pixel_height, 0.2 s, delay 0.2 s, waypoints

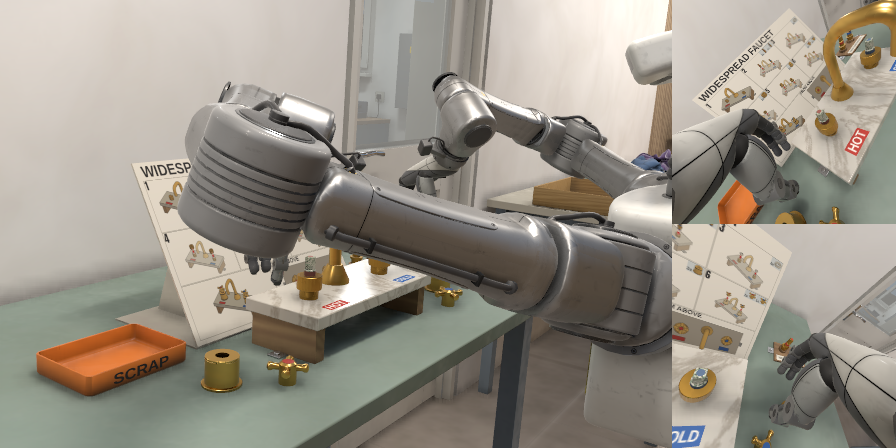R 163 285 1364, 0 100 -1, -50 0 87, 46, tips 13 19 134, 26 82 135, 7 82 135, -11 43 71. L -80 286 1027, 0 100 -1, 49 0 -87, 45, tips 14 -20 134, 25 -81 135, 7 -82 136, -11 -43 71. Base. Camera 428, 1 21 98, 100 -5 0

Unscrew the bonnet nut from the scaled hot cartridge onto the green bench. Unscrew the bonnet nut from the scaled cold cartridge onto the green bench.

R392213178501534499499t500500500i500500500m500500500r500500500 L299237176501534499499t500500500i501501500m500500500r500500500 B500500501
